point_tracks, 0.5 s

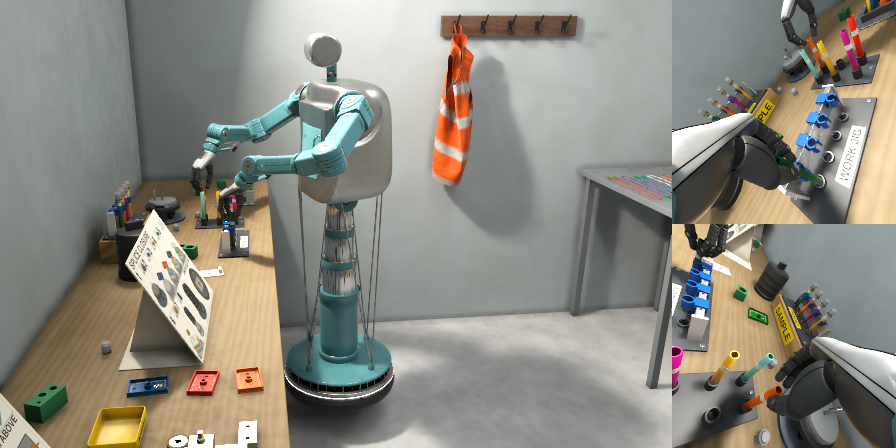R -519 -147 2500, 0 95 31, -61 24 -75, 22, tips 15 28 124, 21 65 125, 4 65 125. L -357 -23 2196, -1 95 31, 92 12 -36, 6, tips 15 -35 125, 21 -55 126, 4 -57 126. Base. Camera 1639, 0 -95 -31
0: (200.7, 155.4, 2.463)
1: (206.8, 184.5, 2.516)
2: (198.6, 186.6, 2.484)
3: (0.015, 0.028, 0.124)
4: (0.021, 0.065, 0.125)
5: (0.004, 0.065, 0.125)
10: (229.8, 182.6, 2.159)
11: (234.7, 216.9, 2.192)
12: (228.2, 216.0, 2.201)
13: (0.015, -0.035, 0.125)
14: (0.021, -0.055, 0.126)
15: (0.004, -0.057, 0.126)
base: (0.000, 0.000, 0.000)

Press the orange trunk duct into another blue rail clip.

0: (201.1, 162.3, 2.471)
1: (205.9, 191.5, 2.519)
2: (200.2, 193.0, 2.497)
3: (0.015, 0.036, 0.124)
4: (0.021, 0.060, 0.125)
5: (0.004, 0.058, 0.125)
10: (229.9, 183.1, 2.160)
11: (234.1, 217.2, 2.193)
12: (229.1, 216.5, 2.200)
13: (0.016, -0.041, 0.123)
14: (0.021, -0.052, 0.125)
15: (0.004, -0.055, 0.125)
